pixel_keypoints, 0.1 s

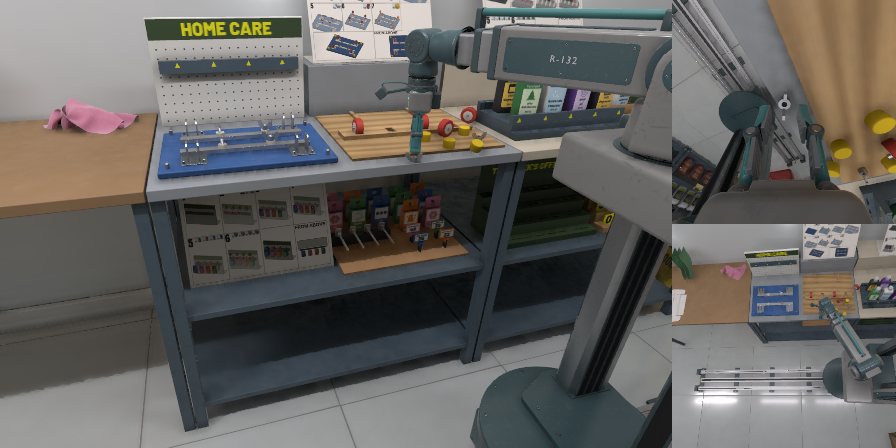R 196 -198 1093, -1 87 49, 13 -48 87, 33. Base. Camera 1202, 1 -87 -49

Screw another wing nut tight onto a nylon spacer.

R582319510576395513577386507 B500500500
